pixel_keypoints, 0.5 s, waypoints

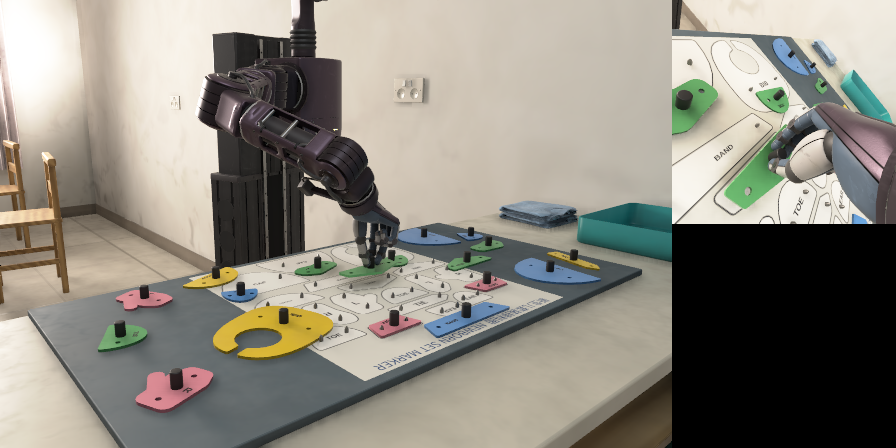R 59 60 962, 0 97 24, 63 -19 76, 8, tips 13 29 105, 20 49 106, 5 49 105, -8 34 51, -18 34 46. Base. Camera 333, 0 -97 -23

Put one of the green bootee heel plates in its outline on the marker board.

R533457501529561502536557496t500504499i499497499m500498499r500500500l500500500 B500500500
